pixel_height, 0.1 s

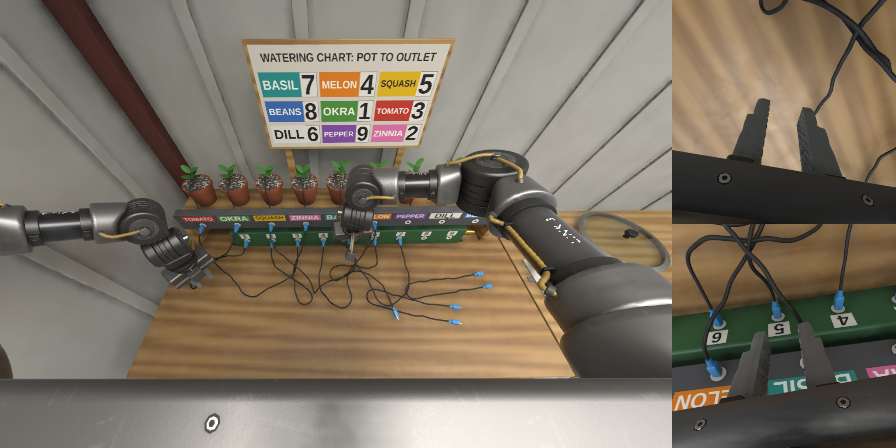R 43 606 417, -4 94 33, -99 0 -12, 27. L -407 648 292, -8 99 7, 63 0 78, 27. Base. Head 0 52. Camera 780, 0 79 62, 100 0 0

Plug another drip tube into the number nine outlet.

R363246162487480497500 L203278132500500500500 B500500500
